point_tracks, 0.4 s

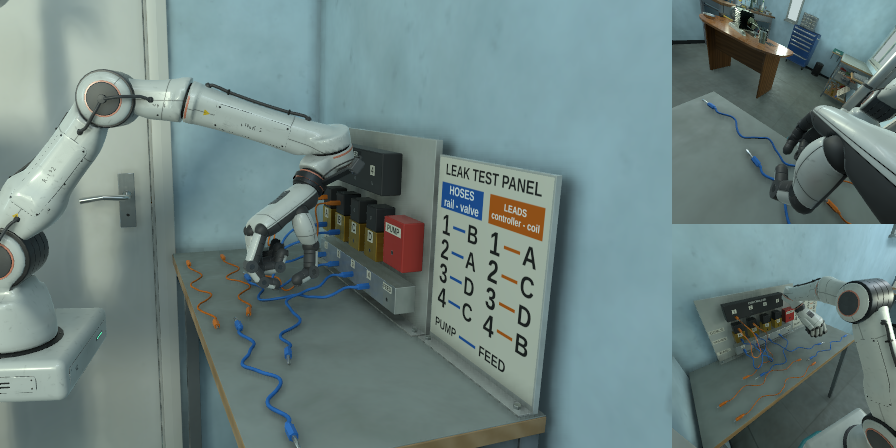R -89 116 1032, 11 99 -1, -86 9 -50, 9, tips 25 44 155, 25 89 156, 9 61 106, -14 57 94, -30 55 85. Base. Camera 436, 2 -98 -21
0: (277.9, 221.3, 1.033)
1: (292.5, 287.0, 1.039)
2: (277.6, 289.4, 1.025)
3: (0.025, 0.044, 0.155)
4: (0.025, 0.089, 0.156)
5: (0.009, 0.061, 0.106)
6: (-0.014, 0.057, 0.094)
7: (-0.030, 0.055, 0.085)
base: (0.000, 0.000, 0.000)

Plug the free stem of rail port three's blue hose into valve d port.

0: (289.2, 254.2, 1.017)
1: (300.7, 321.8, 1.019)
2: (284.5, 323.5, 1.010)
4: (0.025, 0.089, 0.157)
